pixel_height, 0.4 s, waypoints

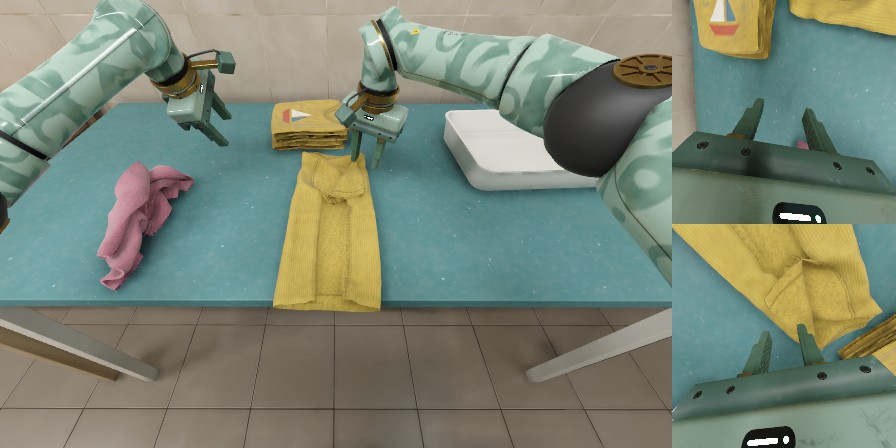R 62 326 469, -6 99 8, -88 -9 47, 36. L -238 282 516, 14 89 44, 1 44 -90, 55. Base. Head 0 49. Camera 417, 0 75 66, 100 0 0

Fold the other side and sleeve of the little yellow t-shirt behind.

R358179046492460492500 L222127135500500500501 B500500500 E500500
